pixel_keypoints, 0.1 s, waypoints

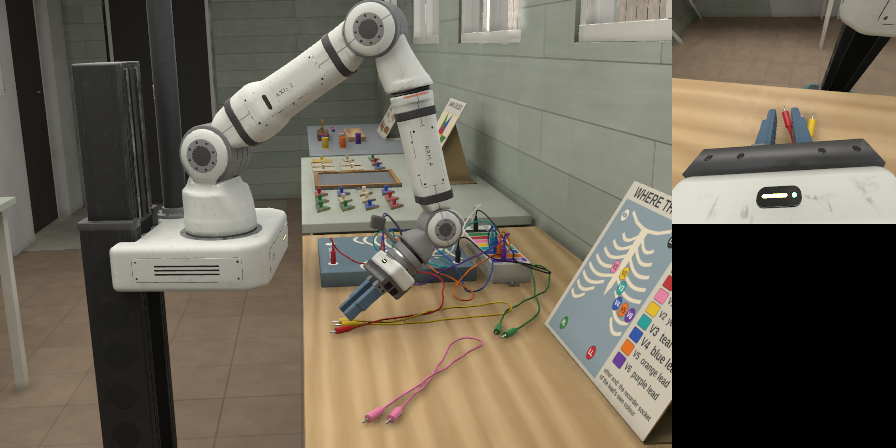R 24 156 1363, -74 67 -5, -26 -21 94, 21. Base. Camera 1312, -3 -97 -23

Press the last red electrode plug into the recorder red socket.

R578550504533622505527611505 B500500500
